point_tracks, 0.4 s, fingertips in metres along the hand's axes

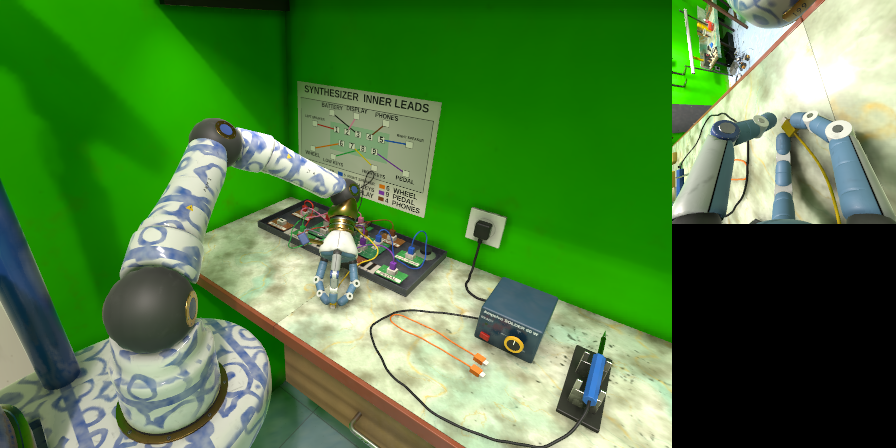R -4 161 819, -10 93 -35, 5 35 93, 19, tips 0 -18 147, 15 8 146, -15 8 146. Base. Camera 1427, 3 -88 -47
0: (338.5, 244.6, 0.861)
1: (332.4, 295.5, 0.801)
2: (333.4, 298.6, 0.838)
3 thumb: (0.000, -0.018, 0.147)
4 index: (0.015, 0.008, 0.146)
5 middle: (-0.015, 0.008, 0.146)
base: (0.000, 0.000, 0.000)

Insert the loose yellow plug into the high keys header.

0: (338.1, 245.6, 0.865)
1: (332.1, 296.6, 0.809)
2: (332.9, 299.0, 0.838)
3 thumb: (0.000, -0.013, 0.145)
4 index: (0.011, 0.006, 0.145)
5 middle: (-0.011, 0.006, 0.145)
